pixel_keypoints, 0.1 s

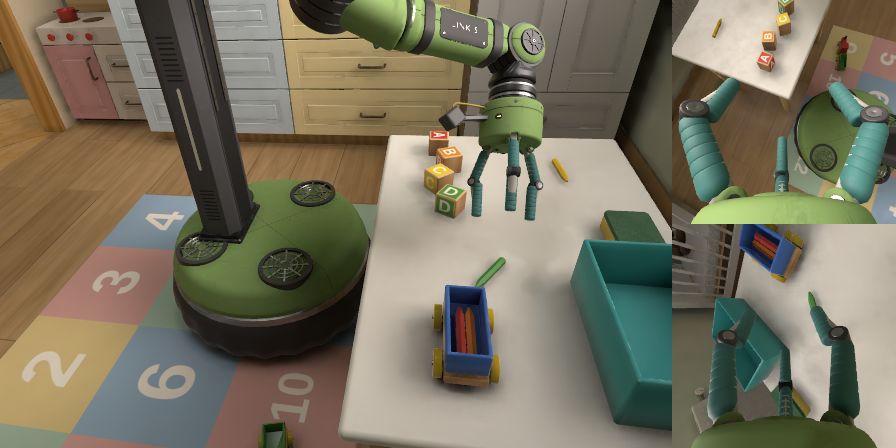R 232 -20 638, -10 99 -12, -75 0 66, 69. L 94 -410 998, 26 94 -20, -84 12 -53, 102. Camera 1016, -6 -79 -61

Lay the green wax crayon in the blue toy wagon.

R670375521 L527160514
